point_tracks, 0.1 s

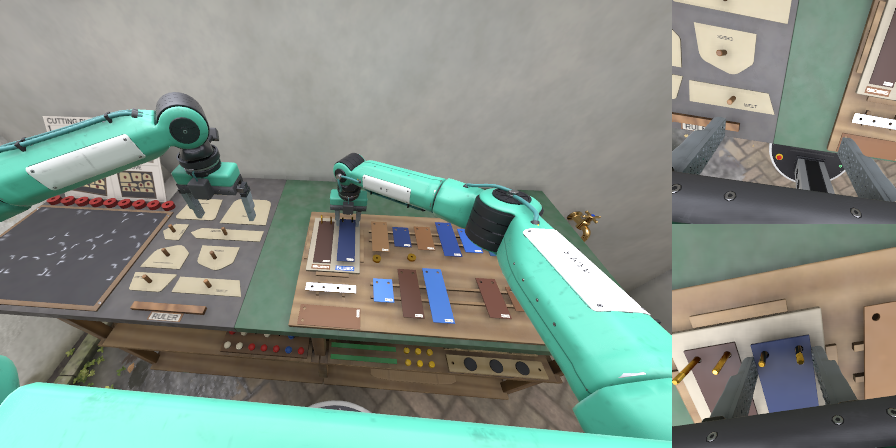R 39 -6 809, 0 69 72, 100 5 -5, 53. L -250 -24 543, 0 69 72, 100 5 -5, 110. Base. Camera 1450, 0 -69 -72
0: (347.9, 193.3, 0.722)
1: (335.8, 220.6, 0.810)
2: (357.6, 221.7, 0.807)
10: (203.3, 166.5, 0.456)
11: (252.5, 213.7, 0.540)
12: (196.5, 210.8, 0.546)
base: (0.000, 0.000, 0.000)

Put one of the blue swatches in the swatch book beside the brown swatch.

0: (347.9, 194.9, 0.726)
1: (337.4, 221.9, 0.815)
2: (355.9, 222.8, 0.812)
10: (203.3, 166.5, 0.456)
11: (252.5, 213.7, 0.540)
12: (196.4, 210.7, 0.546)
